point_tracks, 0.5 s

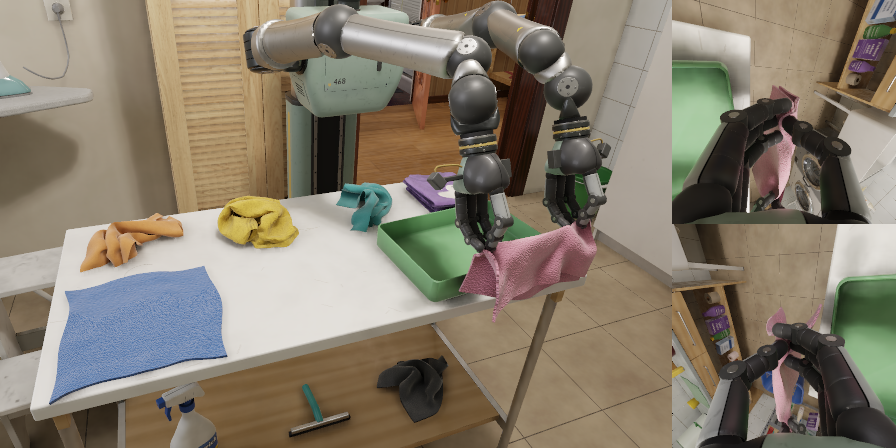R 254 30 798, 15 98 12, -39 -5 92, 0, tips 0 -4 142, 23 -3 141, 0 14 147, -23 6 145. L 436 -7 867, 14 98 12, 39 6 -92, 2, tips 0 7 142, 23 -1 143, 0 -13 146, -23 -7 145. Base. Camera 1374, 3 -86 -51
0: (479.8, 169.4, 0.783)
1: (492.4, 241.9, 0.789)
2: (483.9, 240.8, 0.807)
3: (0.000, -0.004, 0.142)
4: (0.023, -0.003, 0.141)
5: (0.000, 0.014, 0.147)
6: (-0.023, 0.006, 0.145)
10: (571.8, 152.5, 0.852)
11: (582.5, 219.5, 0.856)
12: (572.1, 218.8, 0.877)
13: (0.000, 0.007, 0.142)
14: (0.023, -0.001, 0.143)
15: (0.000, -0.013, 0.146)
16: (-0.023, -0.007, 0.145)
base: (0.000, 0.000, 0.000)

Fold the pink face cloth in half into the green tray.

0: (463.1, 174.9, 0.823)
1: (473.2, 243.8, 0.833)
2: (465.7, 242.3, 0.851)
3: (0.000, 0.015, 0.130)
4: (0.023, -0.004, 0.141)
5: (0.000, -0.005, 0.140)
6: (-0.023, -0.005, 0.140)
10: (554.3, 158.6, 0.892)
11: (562.0, 222.4, 0.902)
12: (553.3, 221.4, 0.921)
13: (0.000, -0.014, 0.130)
14: (0.023, 0.002, 0.141)
15: (0.000, 0.003, 0.140)
16: (-0.023, 0.003, 0.141)
